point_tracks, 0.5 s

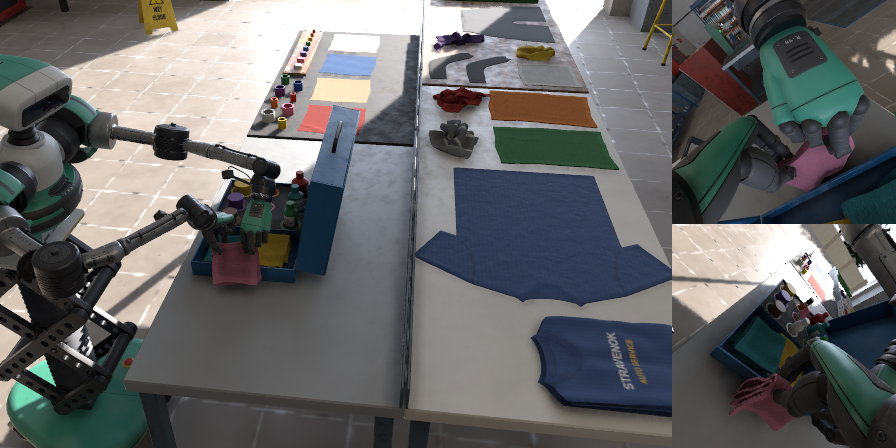R -314 61 1744, 16 80 58, 13 -60 79, 4, tips 13 32 124, 24 50 125, 5 52 125, -10 43 56, -22 41 51. L -236 67 1736, -12 81 57, 13 -55 82, 4, tips 15 -31 125, 20 -51 126, 3 -49 124, -10 -43 56, -22 -42 51. Base. Camera 2002, 0 -81 -58
0: (207.0, 209.5, 1.674)
1: (218.2, 248.1, 1.734)
2: (220.5, 242.7, 1.753)
3: (0.013, 0.032, 0.124)
4: (0.024, 0.050, 0.125)
5: (0.005, 0.052, 0.125)
6: (-0.010, 0.043, 0.056)
7: (-0.022, 0.041, 0.051)
10: (249.5, 211.1, 1.668)
11: (248.6, 245.1, 1.746)
12: (246.4, 250.4, 1.726)
13: (0.015, -0.031, 0.125)
14: (0.020, -0.051, 0.126)
15: (0.003, -0.049, 0.124)
16: (-0.010, -0.043, 0.056)
17: (-0.022, -0.042, 0.051)
base: (0.000, 0.000, 0.000)

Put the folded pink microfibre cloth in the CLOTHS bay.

0: (214.0, 201.9, 1.732)
1: (224.9, 239.1, 1.794)
2: (226.8, 234.7, 1.810)
3: (0.018, 0.060, 0.113)
4: (0.020, 0.038, 0.120)
5: (0.005, 0.039, 0.118)
6: (-0.010, 0.044, 0.055)
7: (-0.021, 0.041, 0.051)
10: (255.1, 203.5, 1.726)
11: (253.9, 237.2, 1.802)
12: (252.2, 241.5, 1.785)
13: (0.018, -0.060, 0.114)
14: (0.019, -0.034, 0.118)
15: (0.005, -0.038, 0.118)
